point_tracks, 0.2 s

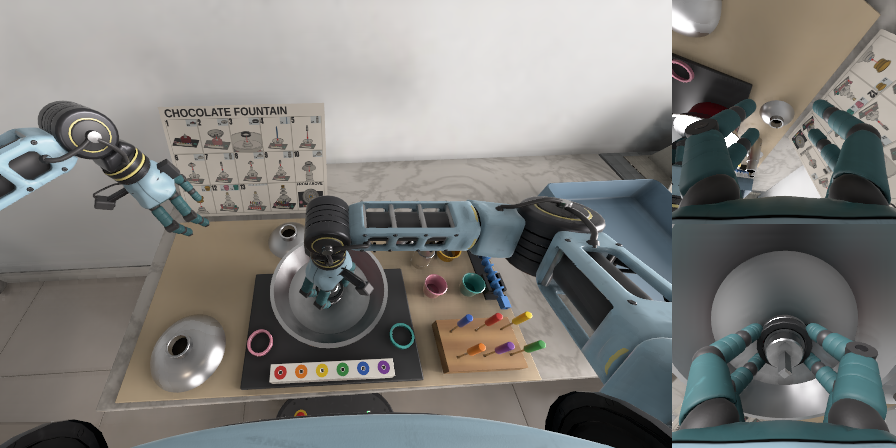R -14 132 569, -1 59 81, -63 63 -46, 43, tips 19 -29 130, 19 30 131, -19 29 131, -19 -28 131. L -297 -23 554, 23 47 85, -46 -72 52, 58, tips 19 38 131, 19 -37 131, -19 -37 131, -19 37 131. Base. Head -3 54. Camera 643, 0 -59 -81
0: (327.6, 258.6, 0.471)
1: (337.6, 275.1, 0.583)
2: (318.6, 297.1, 0.554)
3: (0.019, -0.029, 0.130)
4: (0.019, 0.030, 0.131)
5: (-0.019, 0.029, 0.131)
6: (-0.019, -0.028, 0.131)
10: (141.2, 175.3, 0.452)
11: (186.9, 199.0, 0.574)
12: (193.8, 225.5, 0.533)
13: (0.019, 0.038, 0.131)
14: (0.019, -0.037, 0.131)
15: (-0.019, -0.037, 0.131)
16: (-0.019, 0.037, 0.131)
base: (0.000, 0.000, 0.000)
head: (-0.047, 0.941)

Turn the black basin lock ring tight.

0: (328.2, 258.5, 0.471)
1: (339.7, 281.3, 0.574)
2: (318.7, 290.4, 0.562)
3: (0.019, -0.014, 0.127)
4: (0.019, 0.007, 0.124)
5: (-0.019, 0.006, 0.124)
6: (-0.019, -0.006, 0.124)
10: (141.4, 175.4, 0.452)
11: (187.0, 199.0, 0.574)
12: (193.9, 225.6, 0.533)
13: (0.018, 0.038, 0.131)
14: (0.019, -0.037, 0.132)
15: (-0.019, -0.038, 0.132)
head: (-0.049, 0.941)
